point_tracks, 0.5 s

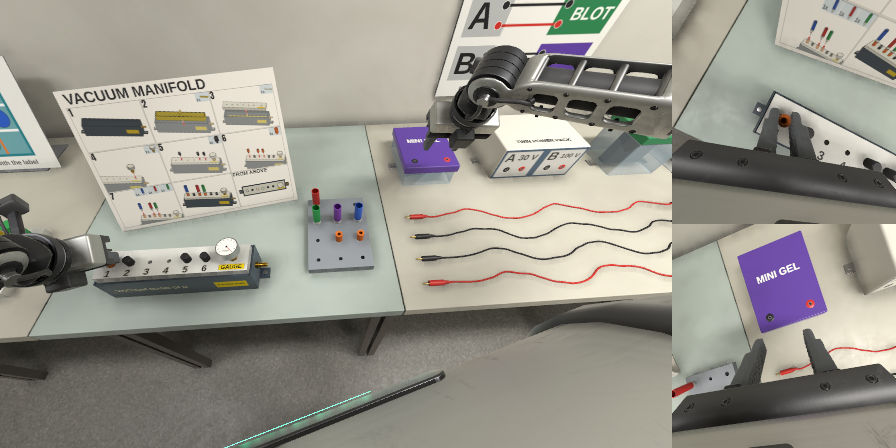R 227 -171 585, 2 15 99, 100 3 -2, 50. L -423 66 497, -16 13 98, 94 -27 19, 15. Base. Head -18 54. Camera 538, 0 -59 -81
0: (466.2, 112.5, 0.467)
1: (424.3, 142.9, 0.586)
2: (456.9, 143.8, 0.584)
10: (46.3, 258.9, 0.380)
11: (114.4, 256.1, 0.501)
12: (93.2, 261.6, 0.494)
base: (0.000, 0.000, 0.000)
head: (-0.314, 0.943)

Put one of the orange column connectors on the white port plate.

0: (466.1, 112.7, 0.467)
1: (424.2, 143.1, 0.586)
2: (456.8, 143.9, 0.584)
10: (47.5, 259.6, 0.381)
11: (119.5, 255.4, 0.504)
12: (89.4, 263.4, 0.494)
